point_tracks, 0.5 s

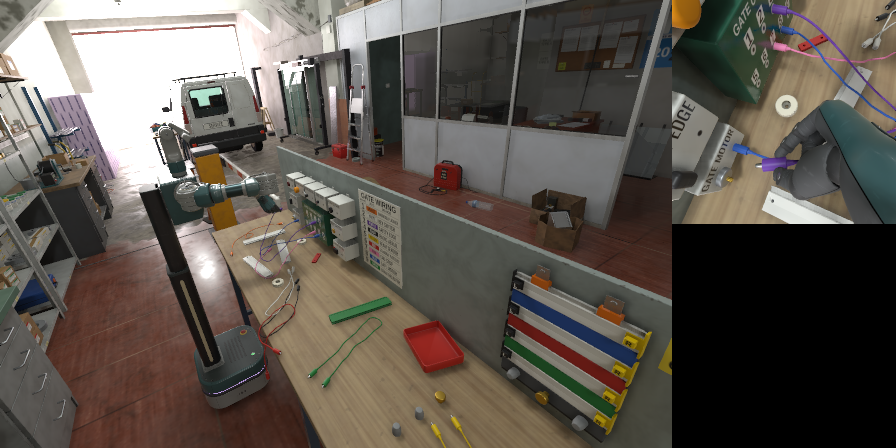R -333 -85 1899, 41 39 82, 53 63 -57, 1, tips 9 35 124, 17 57 126, 7 45 62, -11 43 56, -22 42 51. Base. Camera 1763, -11 -89 -44
0: (265.7, 199.0, 1.800)
1: (277.0, 207.3, 1.905)
2: (278.6, 209.4, 1.893)
3: (0.009, 0.035, 0.124)
4: (0.017, 0.057, 0.126)
5: (0.007, 0.045, 0.062)
6: (-0.011, 0.043, 0.056)
7: (-0.022, 0.042, 0.051)
base: (0.000, 0.000, 0.000)

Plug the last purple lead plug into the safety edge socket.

0: (265.8, 197.1, 1.797)
1: (277.5, 205.4, 1.901)
2: (278.8, 207.6, 1.889)
3: (0.016, 0.048, 0.121)
4: (0.018, 0.045, 0.122)
5: (0.007, 0.045, 0.063)
6: (-0.011, 0.043, 0.055)
7: (-0.022, 0.042, 0.050)
